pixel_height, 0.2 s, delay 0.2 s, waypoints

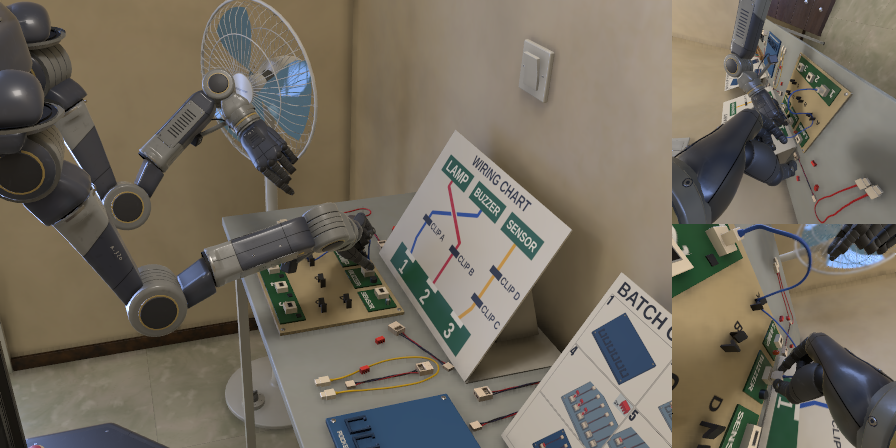R 66 771 1255, 57 79 23, -24 -11 96, 3, tips 15 34 124, 16 58 126, 6 45 63, -10 43 56, -22 42 51. L -96 672 1389, 56 81 17, -28 0 96, 17, tips 15 -24 124, 15 -70 125, 6 -44 74, -10 -40 66, -22 -40 59. Base. Camera 814, 0 48 88, 100 -1 0

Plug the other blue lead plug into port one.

R365262038504506502497t504515496i503484494m500500500r500500500l500500500 L286183142499500500499t500500500i501500500m500500500r500500500l501500498 B500500500
